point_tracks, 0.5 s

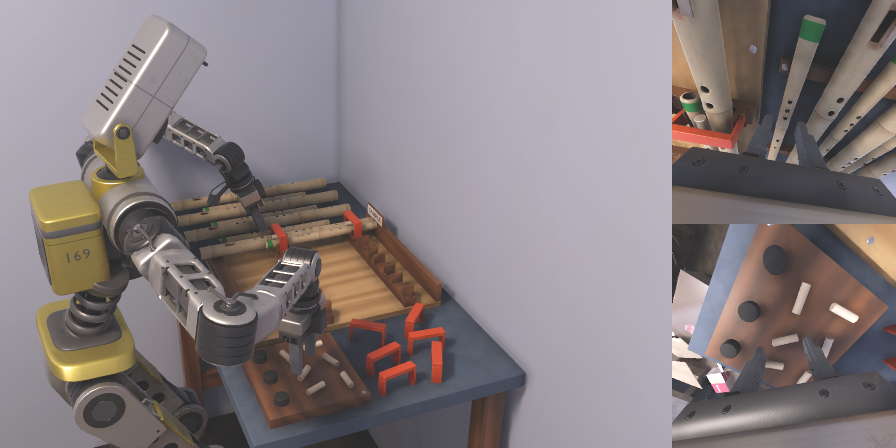R -63 261 1522, 0 89 45, 39 -42 82, 52. L -197 -1 2045, 32 78 54, -36 -42 83, 32. Base. Camera 988, 0 -89 -45
0: (301.4, 305.3, 1.467)
1: (294.6, 368.3, 1.492)
2: (310.4, 347.5, 1.551)
10: (241.7, 185.3, 1.981)
11: (256.6, 218.3, 2.067)
12: (262.3, 226.8, 2.024)
base: (0.000, 0.000, 0.000)

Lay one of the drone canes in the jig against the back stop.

0: (301.3, 305.1, 1.467)
1: (294.7, 368.1, 1.492)
2: (310.4, 347.4, 1.551)
10: (242.5, 196.7, 1.995)
11: (257.2, 229.0, 2.082)
12: (262.9, 237.7, 2.038)
